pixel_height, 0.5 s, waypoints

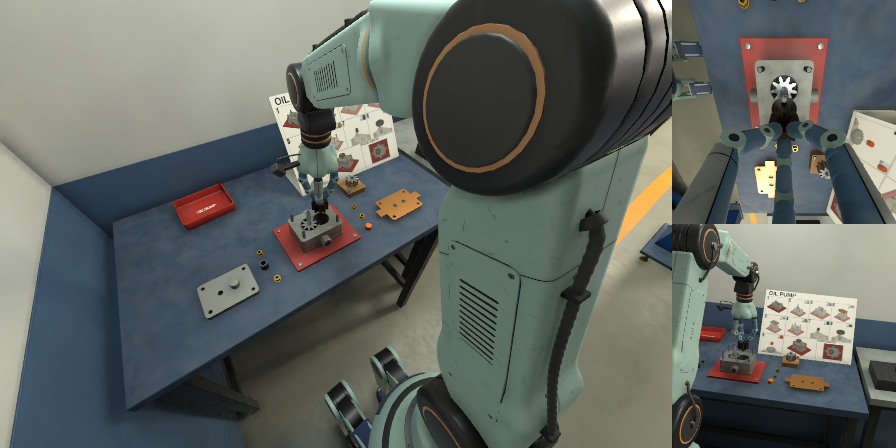R -40 412 444, -1 100 -1, -5 1 100, 7, tips 0 -11 146, 10 6 146, -10 6 146. Camera 554, 0 76 65, 100 0 0

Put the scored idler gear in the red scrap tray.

R287187158509505512493t500510495i488493493m513493492
